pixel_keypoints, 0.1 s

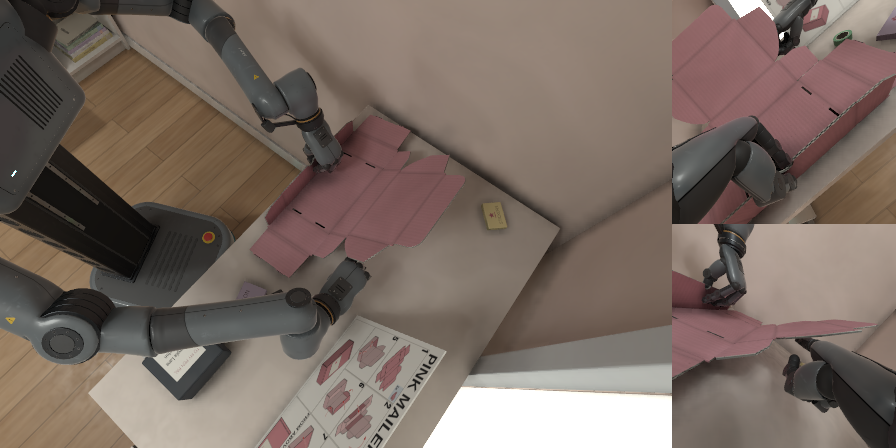R 41 107 863, 30 1 96, 58 -80 -17, 0, tips 31 82 88, 34 146 92, 6 40 65, -13 38 59. L -44 -141 968, -13 30 95, -71 -69 12, 0, tips 17 -29 123, 23 -43 122, 6 -42 121, -13 -48 121. Base. Camera 878, 1 -38 -92

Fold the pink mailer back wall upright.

R509584471522577475528567474t500500500i501504493m500500500r500500501 L492391503479413502487425505t502473490i499515492m500506496r500500500 B500500500
